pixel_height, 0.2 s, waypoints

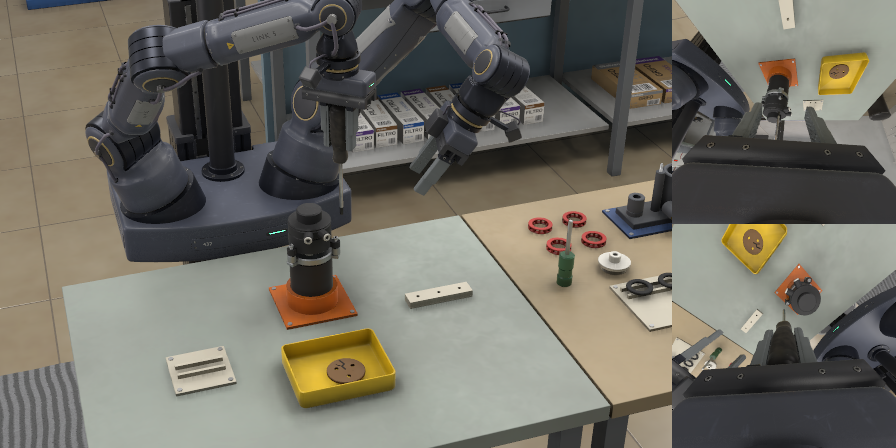R -10 813 1601, 0 100 0, -91 0 42, 29. L 123 880 1595, -55 84 1, 4 4 -100, 61. Base. Camera 1146, -1 52 85, 100 2 0

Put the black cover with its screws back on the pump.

R338150313500500500490 L425174269496508503500 B500500500
